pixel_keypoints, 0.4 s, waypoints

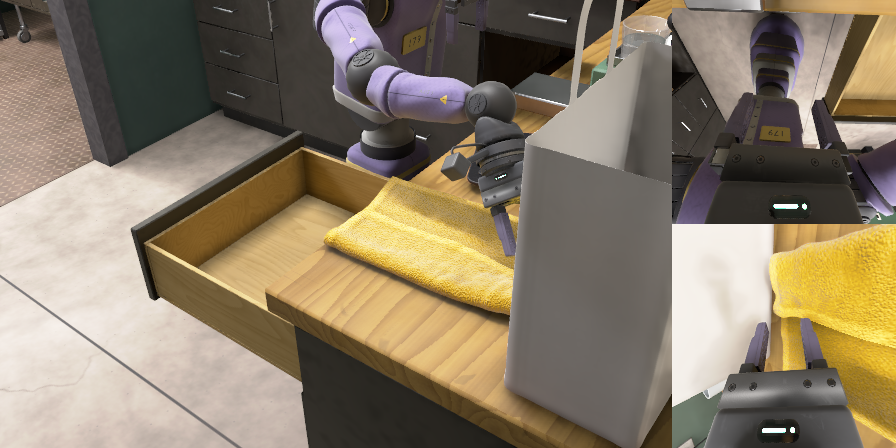R 233 22 897, 21 96 -20, -69 29 66, 37. L 225 -334 1262, 7 82 57, -72 44 -54, 68. Camera 1478, -7 -82 -57

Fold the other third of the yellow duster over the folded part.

R645335505681467517646480524 L631121500613221500644198500
